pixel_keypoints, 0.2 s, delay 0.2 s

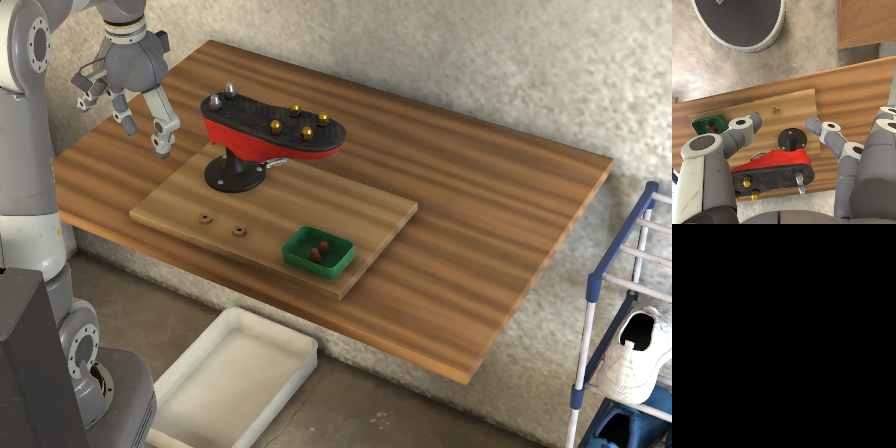R -295 -141 1728, 4 76 65, -69 -45 57, 59, tips 0 -42 176, 30 122 159, 0 40 178, -30 125 157. Camera 1211, -3 -77 -64

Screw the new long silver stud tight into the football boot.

R297265500325380499293348500t500500500i500504496m500500500r500500500
